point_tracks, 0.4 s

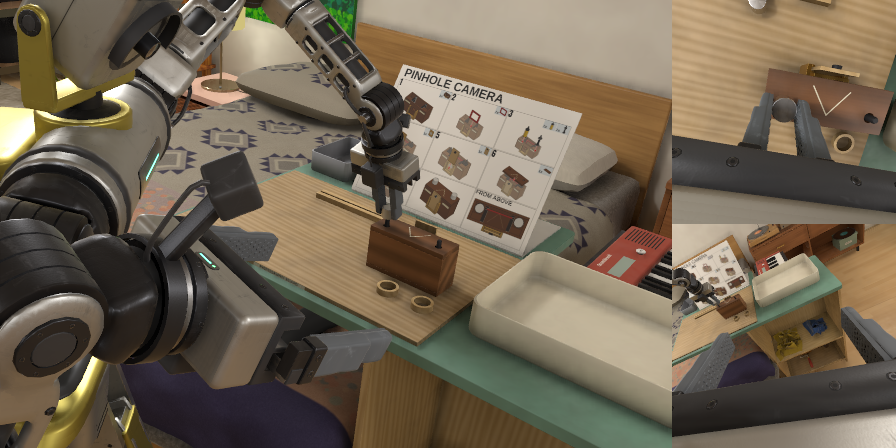R -17 47 520, 62 5 78, 66 51 -56, 110. L 93 -27 1335, 11 76 64, 76 35 -55, 23. Base. Camera 684, 9 -89 -44
0: (171.7, 296.0, 0.427)
1: (253.9, 242.2, 0.557)
2: (375.3, 348.9, 0.484)
10: (382.7, 151.8, 1.258)
11: (397.5, 211.8, 1.323)
12: (378.0, 203.5, 1.347)
base: (0.000, 0.000, 0.000)

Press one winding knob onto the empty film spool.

0: (171.8, 296.1, 0.427)
1: (254.0, 242.3, 0.557)
2: (375.4, 349.0, 0.484)
10: (381.9, 158.3, 1.263)
11: (391.4, 215.6, 1.334)
12: (382.2, 211.6, 1.346)
